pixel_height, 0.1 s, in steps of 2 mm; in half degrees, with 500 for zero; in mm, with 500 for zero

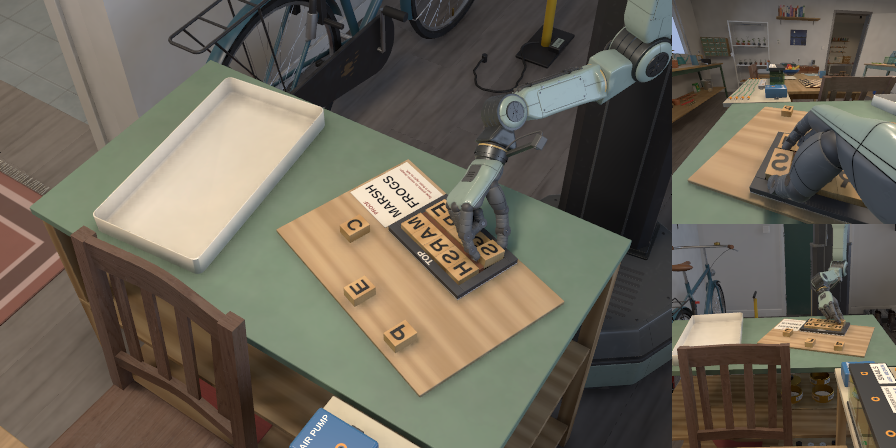R 214 1280 1071, 21 80 -57, -84 -15 -53, 29, tips 19 23 149, 19 89 149, 8 53 76, -14 51 68. Camera 2130, -4 75 67, 100 6 0

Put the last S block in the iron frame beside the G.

R487245425500500500501t500500500i500501500m500500500r500499500
